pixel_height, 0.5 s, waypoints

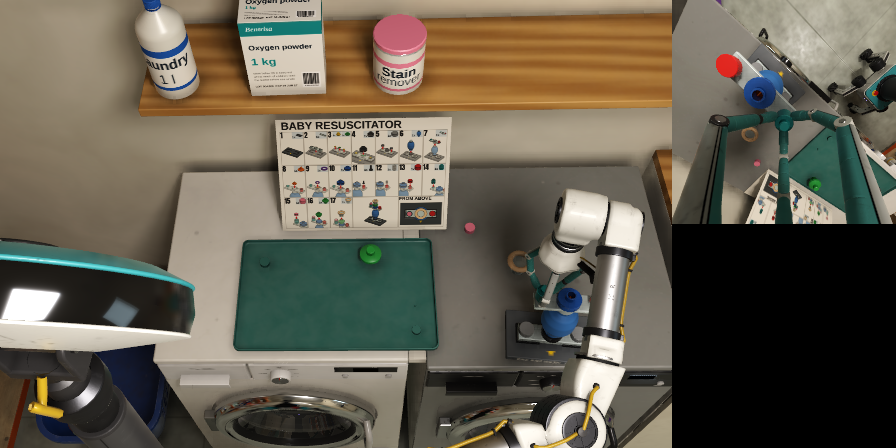R 378 1332 674, 0 100 0, -99 0 -17, 23, tips 0 -17 198, 15 9 199, -16 9 200. Base. Camera 1564, -3 84 54, 100 4 0

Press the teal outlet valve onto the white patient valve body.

R544291230501431500485t500518494i474487489m527483488 B500500500
